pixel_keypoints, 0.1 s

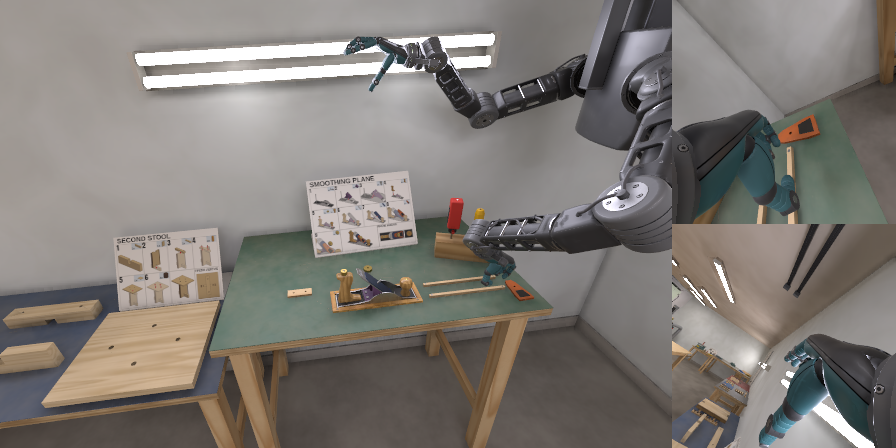R 70 -440 869, -78 59 19, -61 -66 -44, 96, tips 15 -12 123, 21 106 124, 4 106 125, -13 107 122. L 503 183 958, 4 87 50, -90 24 -36, 30, tips 16 -16 107, 16 -78 108, 6 -44 75, -10 -40 66. Base. Camera 680, -5 -88 -47

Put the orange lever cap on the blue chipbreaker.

R558225500t500500500i500500500m500500500r500500500 L682540507665591507681584500t500500500i500500500m500500500r500500500
